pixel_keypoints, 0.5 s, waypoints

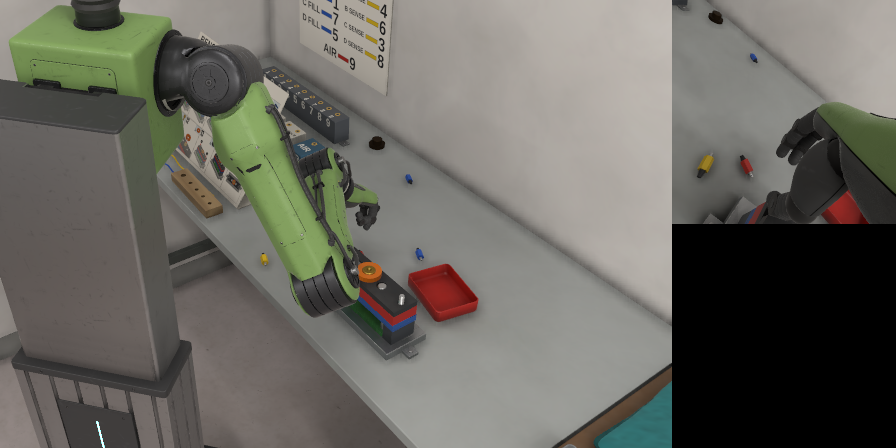R 33 10 1589, -3 80 60, 73 -39 56, 40, tips 15 25 123, 24 80 125, 6 80 125, -10 40 66. Base. Camera 1085, 2 -80 -60

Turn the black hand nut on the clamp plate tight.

R527439493510522492538503495t499483501i500500500m500499500r500500500 B500500500
